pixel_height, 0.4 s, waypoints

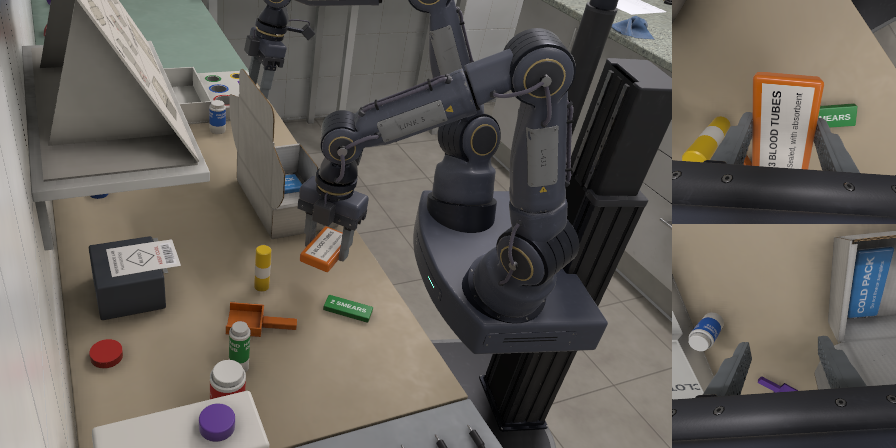R -109 644 1382, -16 98 -8, 42 0 -91, 65. L 62 723 922, -1 100 0, 90 1 -44, 57. Base. Camera 826, 6 59 81, 99 -11 0

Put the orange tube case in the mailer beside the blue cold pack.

R257087182500500500500 L320190119500550499493 B500500500
